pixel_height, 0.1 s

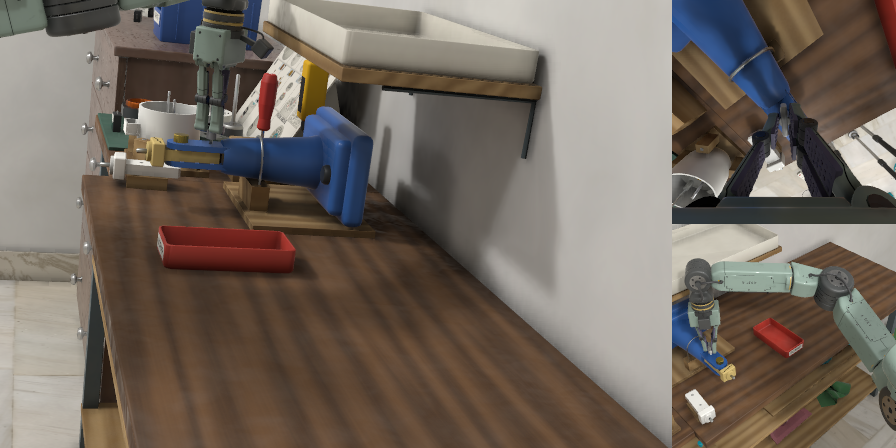R -154 327 1682, 0 100 0, -34 0 -94, 13. Camera 471, 4 27 96, 99 -13 0

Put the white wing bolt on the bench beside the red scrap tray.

R213109161500500500487
